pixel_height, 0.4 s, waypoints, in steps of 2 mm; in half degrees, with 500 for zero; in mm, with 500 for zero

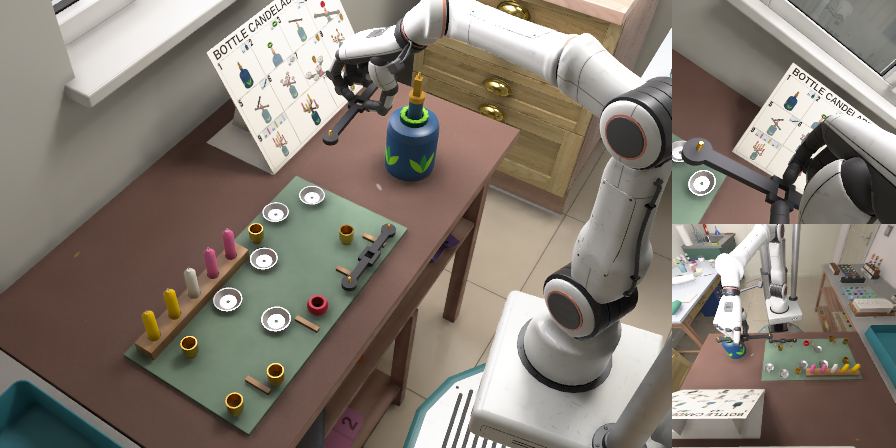R 56 938 1142, -3 100 1, -81 -3 59, 13, tips 25 43 154, 25 90 157, 9 64 89, -14 60 80, -31 59 73. Camera 1934, 1 75 66, 100 -1 0

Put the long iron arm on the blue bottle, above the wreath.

R421065522500492500487t500514495i503485493m500499500r500500500l501500501
